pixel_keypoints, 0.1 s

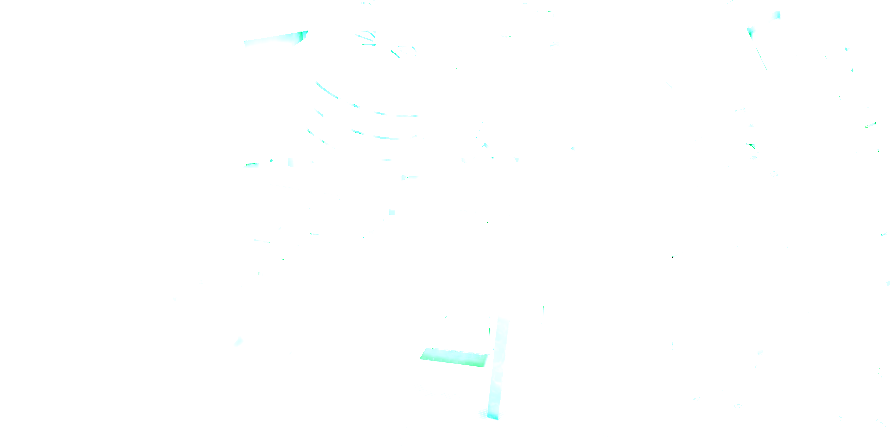R 316 -183 1102, 0 93 36, 79 -22 58, 128. L 32 -10 786, -1 93 36, -77 -23 60, 20. Base. Camera 403, 1 -93 -36

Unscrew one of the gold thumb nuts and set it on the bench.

R694226500 L528338500506480503545493497 B500500500
